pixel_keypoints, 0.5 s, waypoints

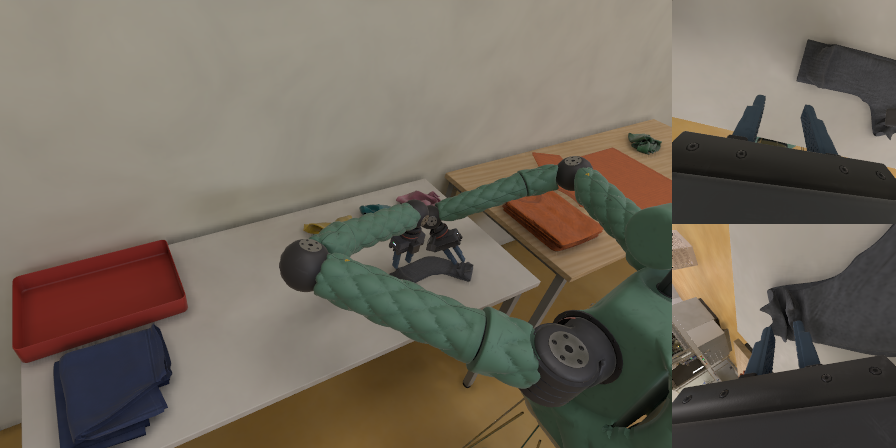R 460 134 1664, 58 76 29, -72 31 63, 25. L 222 127 1490, -9 76 64, 84 -29 46, 45. Base. Camera 1990, 9 -76 -65

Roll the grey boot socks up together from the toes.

R618509477633547490618548491 L571515500572550500557559500 B500500500
